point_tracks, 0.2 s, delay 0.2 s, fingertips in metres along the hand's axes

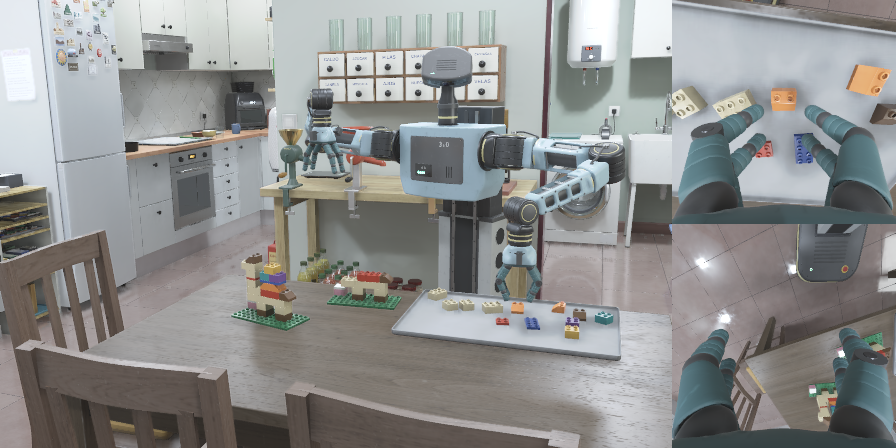R -41 -183 2195, 2 98 21, 74 12 -66, 112, tips 19 -66 131, 19 66 131, -19 66 131, -19 -66 131. L 472 182 1745, 2 98 21, 96 3 -27, 42, tips 18 29 131, 19 -29 131, -19 -29 131, -19 29 131. Camera 609, -2 -98 -21
0: (321.3, 129.7, 2.169)
1: (307.9, 165.4, 2.238)
2: (337.4, 168.2, 2.151)
3 thumb: (0.019, -0.066, 0.131)
4 index: (0.019, 0.066, 0.131)
5 middle: (-0.019, 0.066, 0.131)
6 ring: (-0.019, -0.066, 0.131)
10: (518.7, 248.3, 1.720)
11: (529.6, 294.1, 1.737)
12: (505.0, 292.6, 1.753)
13 thumb: (0.018, 0.029, 0.131)
14 index: (0.019, -0.029, 0.131)
15 middle: (-0.019, -0.029, 0.131)
16 ring: (-0.019, 0.029, 0.131)

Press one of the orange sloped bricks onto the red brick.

0: (321.2, 129.7, 2.169)
1: (307.9, 165.5, 2.238)
2: (337.4, 168.2, 2.151)
10: (518.0, 259.7, 1.728)
11: (529.1, 305.1, 1.744)
12: (504.2, 303.6, 1.761)
15 middle: (-0.019, -0.030, 0.131)
